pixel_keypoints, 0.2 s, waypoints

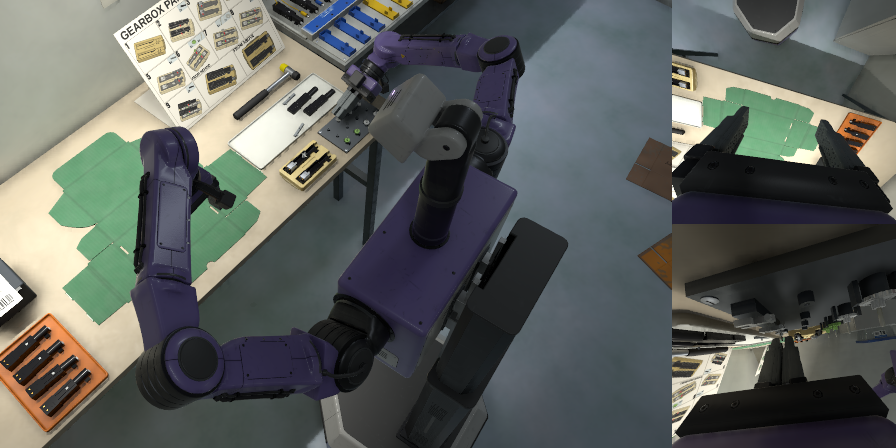R 8 -296 1587, -62 77 13, 69 62 -37, 6. L -258 -4 1104, 0 50 86, -57 71 -41, 94. Base. Camera 1260, 0 -50 -86

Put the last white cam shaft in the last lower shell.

R530279500498328501506338499 L346441500 B500500500
